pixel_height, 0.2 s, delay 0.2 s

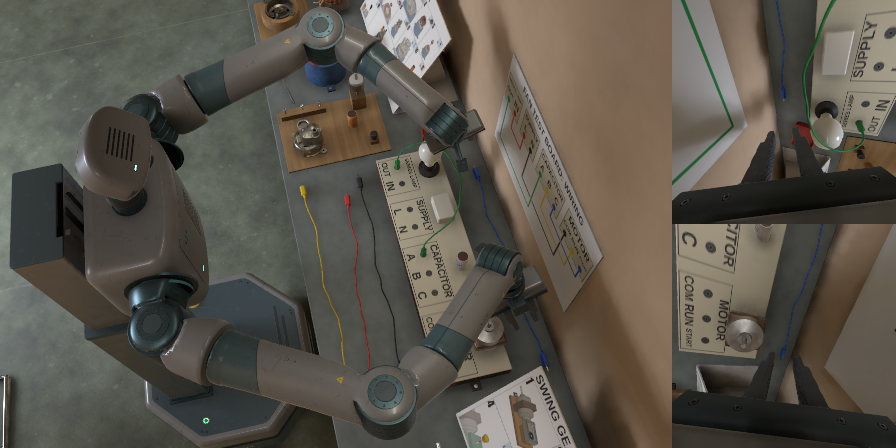R 295 1402 459, 32 94 -10, 90 -27 33, 34. L 197 1380 915, 22 87 43, -90 35 -26, 31. Base. Camera 1555, -7 89 45, 100 8 0

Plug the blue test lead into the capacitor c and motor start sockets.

R543345086472477499500 L474157093527521519500 B500500500
